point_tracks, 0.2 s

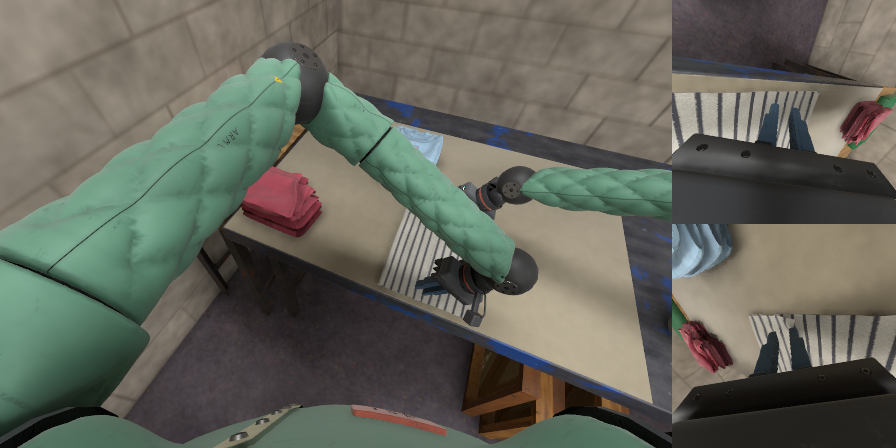R 311 -22 842, -52 32 79, 75 62 24, 16. L 212 153 707, -52 32 79, -75 -62 -24, 16. Base. Head 0 52. Camera 1521, -1 -62 -79
0: (481.8, 199.2, 0.747)
1: (439.3, 211.4, 0.838)
2: (447.7, 219.2, 0.847)
10: (466.8, 278.0, 0.612)
11: (418.1, 282.4, 0.702)
12: (428.1, 290.8, 0.711)
base: (0.000, 0.000, 0.000)
head: (-0.001, 0.899)

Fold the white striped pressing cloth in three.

0: (489.6, 196.5, 0.732)
1: (446.2, 210.2, 0.825)
2: (456.5, 219.1, 0.832)
10: (475.1, 276.4, 0.596)
11: (425.3, 282.2, 0.689)
12: (437.7, 291.7, 0.697)
